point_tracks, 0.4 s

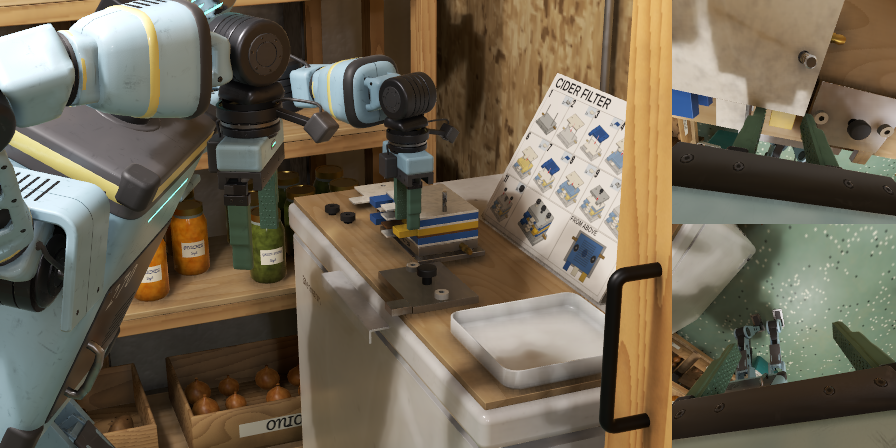R -87 14 1229, 3 93 35, -17 35 -92, 110. L 119 -12 1873, 2 93 36, 32 33 -89, 42. Base. Camera 748, -3 -93 -35
0: (249.5, 130.5, 1.186)
1: (269.0, 215.4, 1.289)
2: (241.0, 258.7, 1.169)
10: (406.6, 147.3, 1.830)
11: (413.4, 222.2, 1.845)
12: (399.5, 210.1, 1.900)
base: (0.000, 0.000, 0.000)

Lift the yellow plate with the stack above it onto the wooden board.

0: (249.5, 130.5, 1.186)
1: (269.0, 215.3, 1.289)
2: (241.0, 258.6, 1.169)
10: (406.1, 157.0, 1.836)
11: (413.0, 231.6, 1.851)
12: (399.1, 219.3, 1.906)
